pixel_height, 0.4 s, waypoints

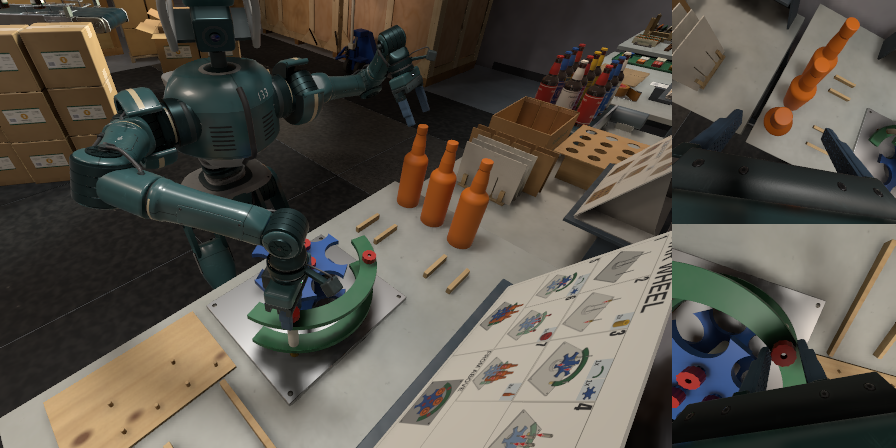R -65 576 401, -1 100 0, -26 0 -97, 38. L 252 421 983, 45 85 -27, -51 0 -86, 110. Base. Camera 724, 2 65 76, 100 -3 0

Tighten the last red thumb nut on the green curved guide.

R291312148500402500500 L417113303
